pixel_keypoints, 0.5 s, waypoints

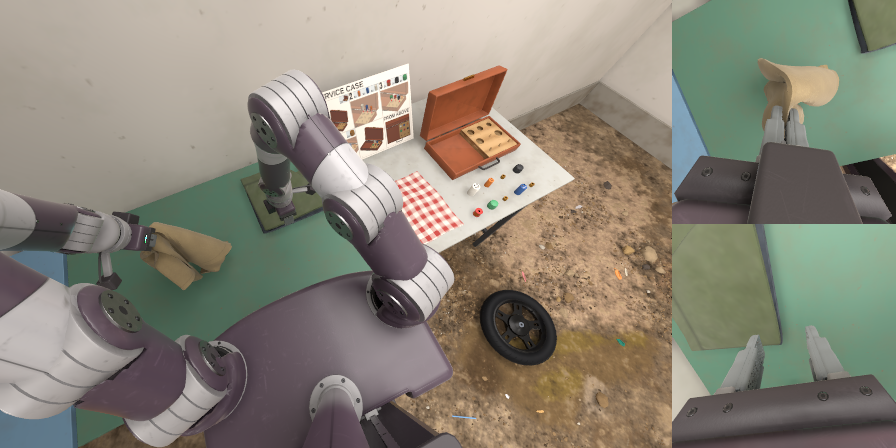R -161 -34 836, -8 31 95, 45 86 -24, 50. L -439 37 615, -18 13 98, 98 12 16, 7. Base. Camera 892, 0 -46 -89

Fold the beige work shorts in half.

R444460500 L278517491315527491306522495 B500500500
